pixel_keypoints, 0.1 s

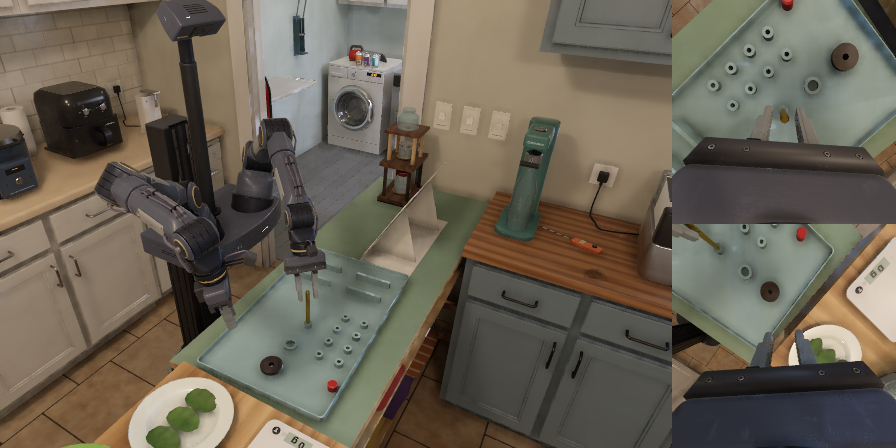R -237 211 1042, 18 82 55, 26 50 -83, 31. L -78 199 1290, 9 98 17, -96 13 -24, 32. Base. Camera 1817, 2 -86 -51

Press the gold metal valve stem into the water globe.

R378578500394627500395649500 L467543501462608501480603501 B500500500
